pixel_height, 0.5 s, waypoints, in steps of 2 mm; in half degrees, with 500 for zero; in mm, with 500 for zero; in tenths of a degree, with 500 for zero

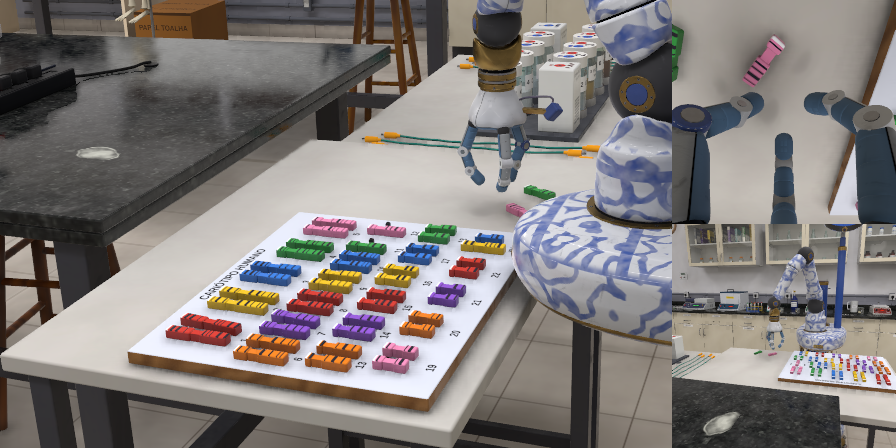R 228 585 1715, 0 100 0, -80 0 -60, 41, tips 0 -28 147, 24 14 146, -25 14 147. Base. Camera 1506, -2 35 93, 100 5 0

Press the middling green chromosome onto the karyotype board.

R532167452501499500499t500500500i500500500m501499500 B500499500
